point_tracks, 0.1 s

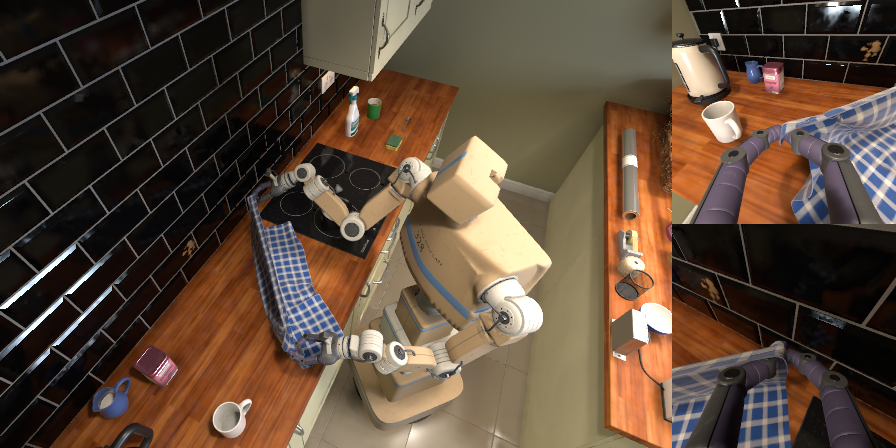R -321 -105 1438, -88 36 32, -8 -76 64, 0, tips 0 -4 146, 0 6 147. L -127 370 1083, -95 15 29, 8 -76 64, 0, tips 0 4 146, 0 -6 147. Camera 2165, 3 -64 -77
0: (278.2, 183.8, 1.400)
1: (252.5, 197.8, 1.431)
2: (252.8, 194.2, 1.444)
3: (0.000, -0.004, 0.146)
4: (0.000, 0.006, 0.147)
10: (330.4, 347.1, 1.048)
11: (292.3, 345.8, 1.089)
12: (291.2, 352.5, 1.076)
13: (0.000, 0.004, 0.146)
14: (0.000, -0.006, 0.147)

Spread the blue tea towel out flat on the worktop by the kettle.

0: (276.5, 184.2, 1.401)
1: (251.0, 198.4, 1.432)
2: (251.3, 194.7, 1.445)
3: (0.000, 0.020, 0.130)
4: (0.000, -0.032, 0.120)
10: (321.7, 348.7, 1.046)
11: (283.5, 348.2, 1.084)
12: (282.6, 355.0, 1.072)
13: (0.000, -0.021, 0.130)
14: (0.000, 0.032, 0.120)
